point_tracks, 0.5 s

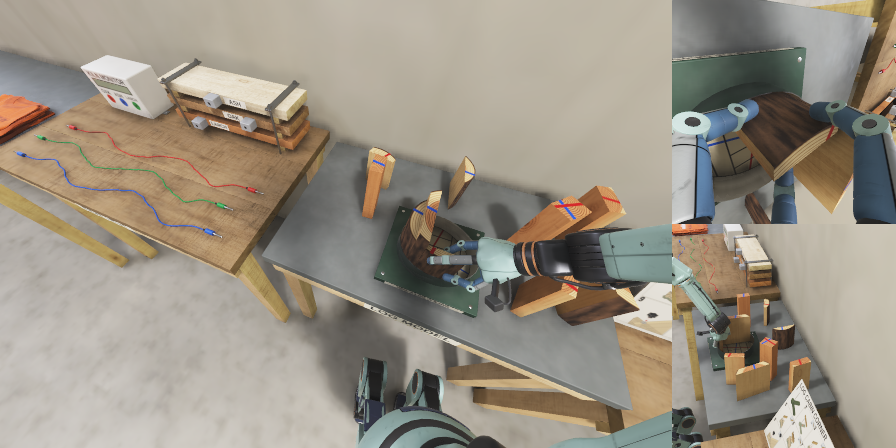R 247 89 549, -58 17 79, -40 -91 -10, 42, tips 0 -37 146, 30 20 146, -13 8 149. Base. Camera 1417, 0 -56 -83
0: (500.6, 259.0, 0.454)
1: (446.4, 273.4, 0.552)
2: (436.8, 249.4, 0.546)
3: (0.000, -0.037, 0.146)
4: (0.030, 0.020, 0.146)
5: (-0.013, 0.008, 0.149)
base: (0.000, 0.000, 0.000)

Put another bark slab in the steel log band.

0: (500.2, 259.1, 0.455)
1: (447.5, 276.8, 0.554)
2: (435.4, 246.8, 0.546)
3: (0.000, -0.049, 0.148)
4: (0.039, 0.014, 0.147)
5: (-0.019, 0.013, 0.148)
